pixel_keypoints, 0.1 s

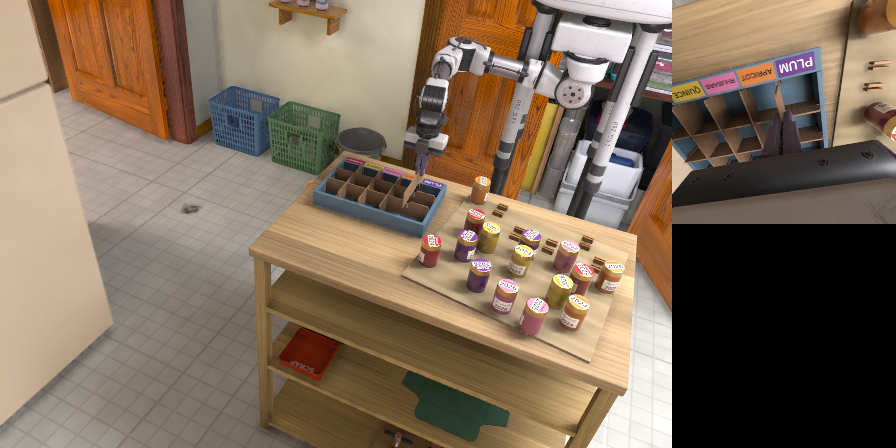R 243 -153 1591, -6 79 61, 91 30 -30, 1. Base. Camera 1783, 6 -79 -60

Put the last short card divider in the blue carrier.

R589369507580424503584426505 B500500500
